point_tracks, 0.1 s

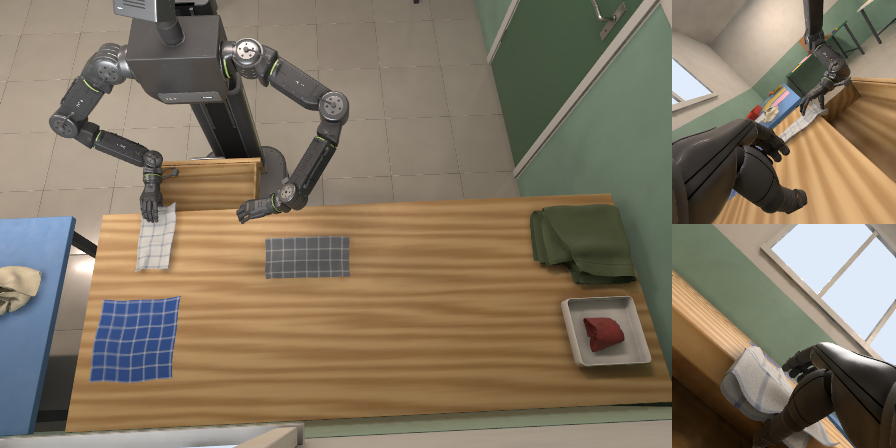R -647 -32 1567, 6 92 39, 7 38 -92, 72, tips 12 -3 105, 18 82 106, 3 81 105, -10 81 102, -23 81 89. L -280 -32 1422, -34 38 86, 94 6 35, 43, tips 12 -11 105, 18 -67 106, 3 -67 105, -11 -68 103, -23 -69 92. Base. Camera 2217, 0 -38 -92
0: (150.1, 182.7, 1.521)
1: (161.5, 209.7, 1.610)
2: (153.6, 218.9, 1.525)
3: (0.012, -0.003, 0.105)
4: (0.018, 0.082, 0.106)
5: (0.003, 0.081, 0.105)
6: (-0.010, 0.081, 0.102)
7: (-0.023, 0.081, 0.089)
10: (257.0, 197.5, 1.319)
11: (259.9, 213.9, 1.433)
12: (240.6, 212.6, 1.411)
13: (0.012, -0.011, 0.105)
14: (0.018, -0.067, 0.106)
15: (0.003, -0.067, 0.105)
16: (-0.011, -0.068, 0.103)
17: (-0.023, -0.069, 0.092)
base: (0.000, 0.000, 0.000)

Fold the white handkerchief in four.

0: (148.7, 180.9, 1.508)
1: (160.1, 208.1, 1.596)
2: (152.6, 217.1, 1.516)
3: (0.012, -0.002, 0.105)
4: (0.018, 0.078, 0.106)
5: (0.003, 0.077, 0.105)
6: (-0.010, 0.078, 0.102)
7: (-0.023, 0.080, 0.090)
10: (257.0, 197.4, 1.319)
11: (259.8, 213.8, 1.433)
12: (240.6, 212.6, 1.411)
13: (0.012, -0.012, 0.105)
16: (-0.011, -0.067, 0.103)
